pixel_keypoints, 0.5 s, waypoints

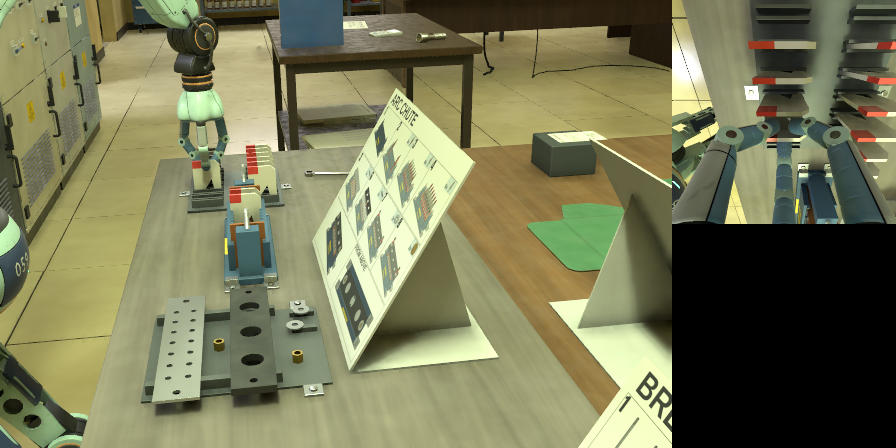R -263 -126 1557, 4 93 37, 92 11 -36, 13, tips 0 -14 147, 13 7 147, -12 7 147. Base. Camera 530, -3 -93 -37

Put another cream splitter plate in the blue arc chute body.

R364320500365406499375408501t500509500i498499500m502499500
